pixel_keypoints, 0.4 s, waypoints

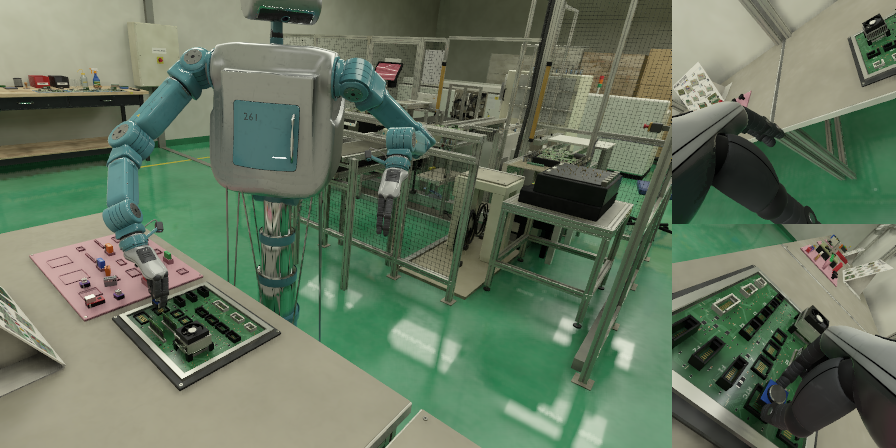R -438 187 1020, -3 93 36, 73 27 -63, 11, tips 15 29 124, 15 64 125, 6 45 62. L 124 -6 1071, -6 92 38, 20 -36 91, 96, tips 15 12 123, 21 -106 124, 4 -106 125. Base. Camera 622, 6 -92 -38

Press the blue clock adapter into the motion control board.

R318543500322606497324612501t502515496i502487496m500500500 L552428500 B500500500
